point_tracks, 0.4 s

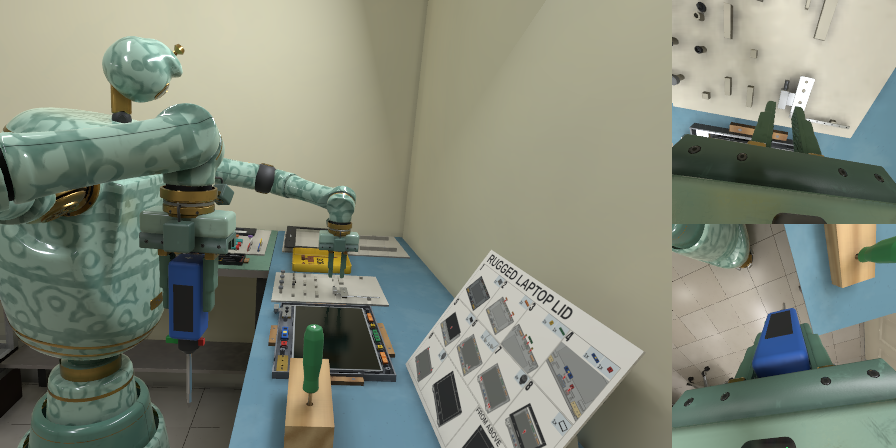R -197 101 605, -7 98 21, 100 8 -3, 42. L 1 142 1308, -7 97 22, 100 6 8, 22. Base. Camera 488, 7 -97 -21
0: (188.2, 210.4, 0.580)
1: (165.3, 296.6, 0.606)
2: (211.0, 300.3, 0.605)
10: (338.3, 232.0, 1.281)
11: (342.4, 272.5, 1.309)
12: (328.0, 271.8, 1.306)
base: (0.000, 0.000, 0.000)

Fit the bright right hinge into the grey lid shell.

0: (187.9, 209.3, 0.581)
1: (168.8, 295.8, 0.606)
2: (207.1, 298.9, 0.605)
10: (337.8, 236.6, 1.285)
11: (342.1, 276.9, 1.313)
12: (327.7, 276.3, 1.309)
